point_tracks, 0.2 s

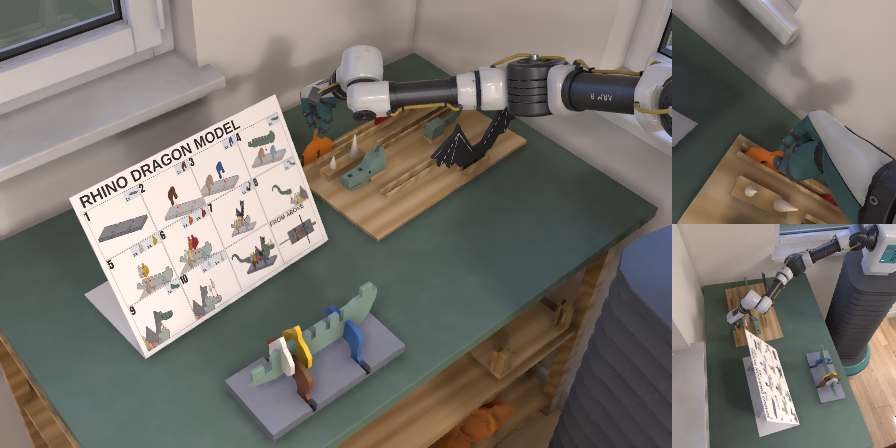R -39 -195 1724, -3 72 69, -68 -52 52, 0, tips 15 35 124, 16 55 125, 7 44 71, -10 40 63, -22 39 57. Base. Camera 1152, 3 -72 -70
0: (316.9, 79.6, 1.641)
1: (319.3, 130.7, 1.718)
2: (312.8, 126.2, 1.729)
3: (0.015, 0.035, 0.124)
4: (0.016, 0.055, 0.125)
5: (0.007, 0.044, 0.071)
6: (-0.010, 0.040, 0.063)
7: (-0.022, 0.039, 0.057)
base: (0.000, 0.000, 0.000)

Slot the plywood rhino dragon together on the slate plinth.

0: (316.8, 73.4, 1.630)
1: (319.2, 125.1, 1.708)
2: (312.7, 120.6, 1.719)
3: (0.015, 0.038, 0.123)
4: (0.016, 0.052, 0.124)
5: (0.006, 0.044, 0.071)
7: (-0.021, 0.039, 0.057)
